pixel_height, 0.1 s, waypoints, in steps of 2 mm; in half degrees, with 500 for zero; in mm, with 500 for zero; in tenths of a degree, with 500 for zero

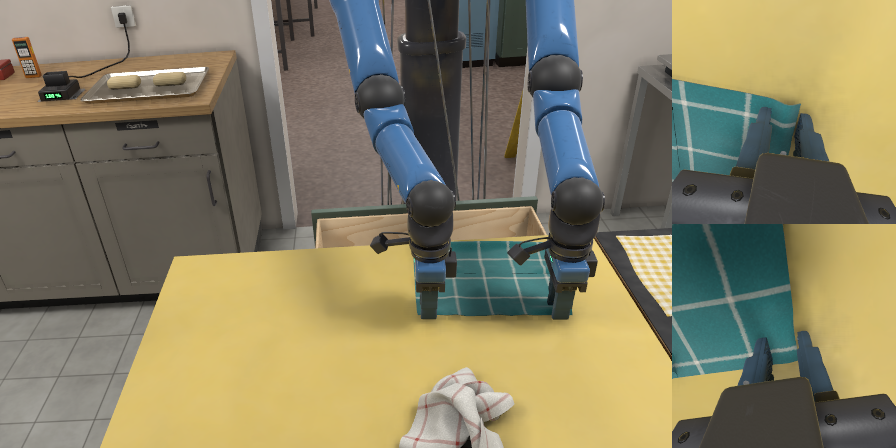R 116 734 848, 0 100 3, -7 3 -100, 28. L 346 734 828, 0 100 4, -8 4 -100, 26. Base. Camera 1547, -4 54 84, 100 7 0

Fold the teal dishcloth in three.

R427304407502500500496 L557305407500500500499 B500499500
